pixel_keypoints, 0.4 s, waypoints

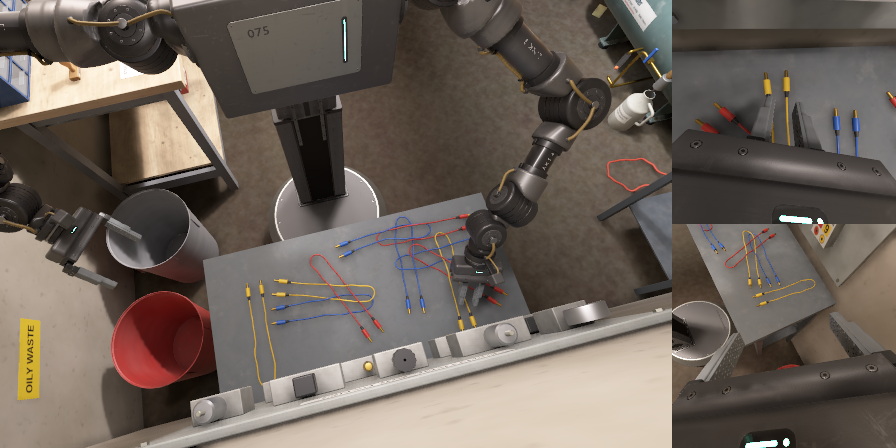R -452 74 827, 70 50 51, -10 77 -63, 110. L 335 192 988, -1 86 51, -100 -5 6, 24. Base. Camera 1078, -4 -33 -94

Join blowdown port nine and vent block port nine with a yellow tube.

R228509500 L627585528616640524632637527 B500500500
